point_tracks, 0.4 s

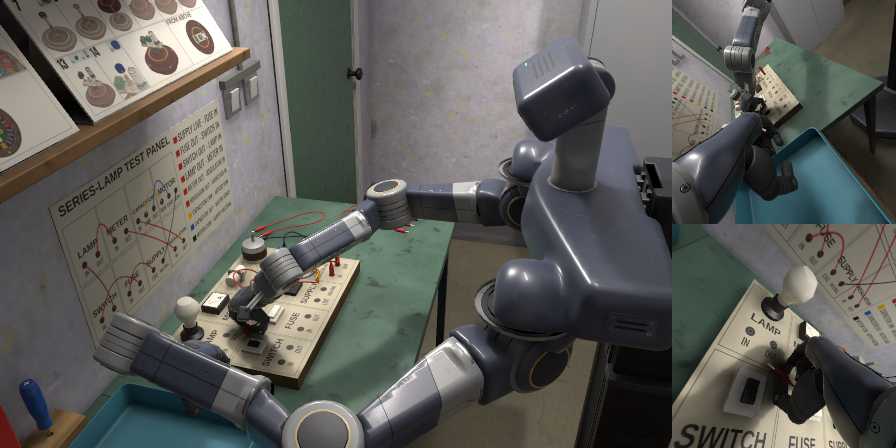R -186 238 1295, 12 79 60, -86 -22 46, 0, tips 18 35 106, 19 57 107, 6 45 63, -10 43 56, -22 42 51. L -208 286 954, 5 87 50, -39 48 -79, 15, tips 17 -26 106, 18 -67 108, 7 -44 74, -10 -40 66, -21 -39 60. Base. Camera 874, -5 -87 -50
0: (240.0, 290.5, 1.224)
1: (255.3, 330.8, 1.291)
2: (248.0, 328.0, 1.300)
3: (0.018, 0.035, 0.106)
4: (0.019, 0.057, 0.107)
5: (0.006, 0.045, 0.063)
6: (-0.010, 0.043, 0.056)
7: (-0.022, 0.042, 0.051)
10: (196.3, 341.3, 0.894)
11: (202.7, 404.6, 0.940)
12: (214.5, 389.7, 0.968)
13: (0.017, -0.026, 0.106)
14: (0.018, -0.067, 0.108)
15: (0.007, -0.044, 0.074)
16: (-0.010, -0.040, 0.066)
17: (-0.021, -0.039, 0.060)
base: (0.000, 0.000, 0.000)

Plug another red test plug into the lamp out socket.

0: (240.0, 289.8, 1.223)
1: (255.8, 330.6, 1.288)
2: (246.7, 327.2, 1.300)
3: (0.018, 0.032, 0.107)
4: (0.017, 0.061, 0.107)
6: (-0.010, 0.044, 0.056)
7: (-0.021, 0.042, 0.051)
10: (196.4, 341.3, 0.894)
11: (202.7, 404.7, 0.940)
12: (214.5, 389.6, 0.968)
15: (0.007, -0.044, 0.073)
